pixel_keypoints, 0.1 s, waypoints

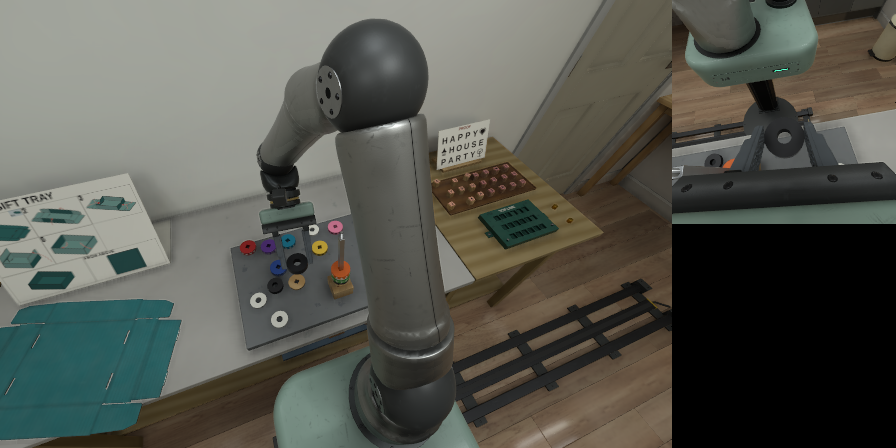R -86 79 626, 17 97 15, -97 19 -15, 45. Base. Head -19 52. Camera 817, 0 -61 -79

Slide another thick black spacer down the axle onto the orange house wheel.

R479424474502505473476512475 B500501500 E499500
